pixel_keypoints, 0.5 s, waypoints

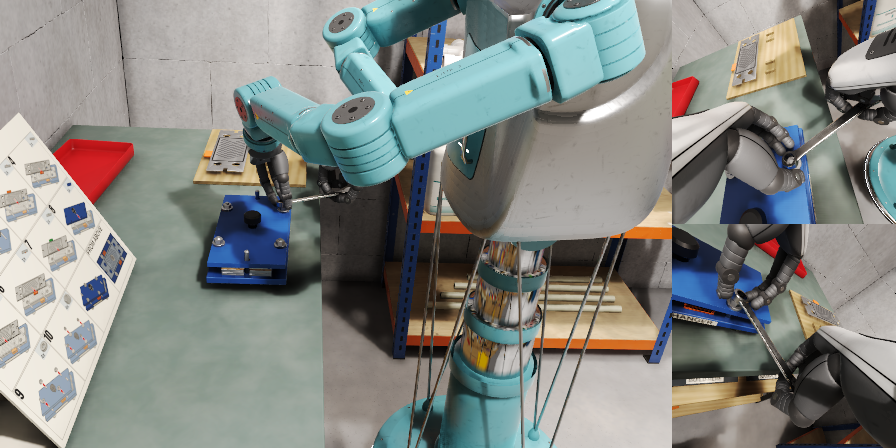R 3 -41 1289, -5 87 49, -77 -34 54, 0, tips 17 40 106, 19 50 107, 7 45 63. L -97 -45 1220, 26 90 34, 42 22 -88, 30, tips 15 -24 124, 24 -69 125, 7 -69 125. Base. Camera 635, 5 -87 -49

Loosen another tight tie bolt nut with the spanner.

R503381500505470499495463501t501506496i501495496m500500500 L426369500450466504442459497t500495500i500505500m500504500 B500500500
